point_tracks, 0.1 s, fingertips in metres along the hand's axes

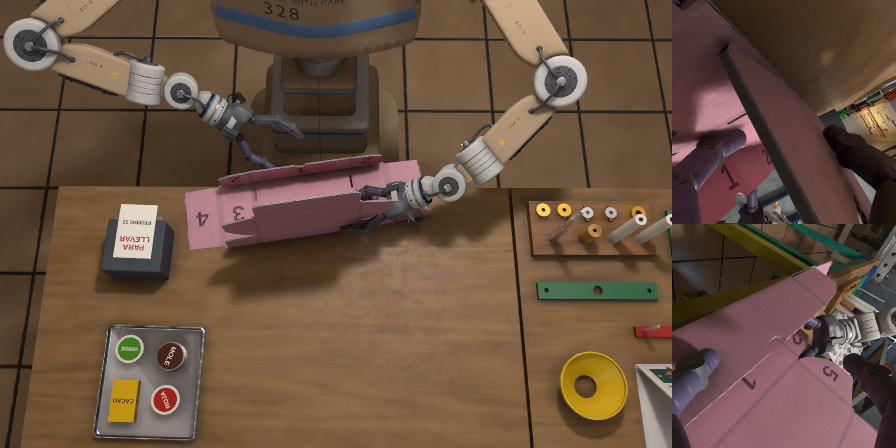R -112 -154 1317, 82 46 34, 56 -51 -65, 98, tips 0 -59 145, 0 55 147. L 25 -19 1344, -87 27 42, -9 74 -66, 60, tips 0 39 146, 0 -38 147. Base. Camera 2103, 0 -31 -95
0: (231.6, 119.9, 1.276)
1: (267.9, 165.4, 1.355)
2: (296.2, 132.5, 1.278)
3 thumb: (0.000, -0.059, 0.145)
4 index: (0.000, 0.055, 0.147)
10: (397.7, 198.1, 1.294)
11: (345.1, 227.9, 1.317)
12: (348.1, 200.5, 1.370)
13 thumb: (0.000, 0.039, 0.146)
14 index: (0.000, -0.038, 0.147)
base: (0.000, 0.000, 0.000)

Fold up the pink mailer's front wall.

0: (225.6, 108.6, 1.291)
1: (264.0, 156.0, 1.361)
2: (290.1, 117.0, 1.286)
3 thumb: (0.000, -0.062, 0.145)
10: (397.7, 197.6, 1.306)
11: (345.3, 232.1, 1.322)
12: (350.0, 196.3, 1.394)
13 thumb: (0.000, 0.034, 0.145)
14 index: (0.000, -0.070, 0.144)
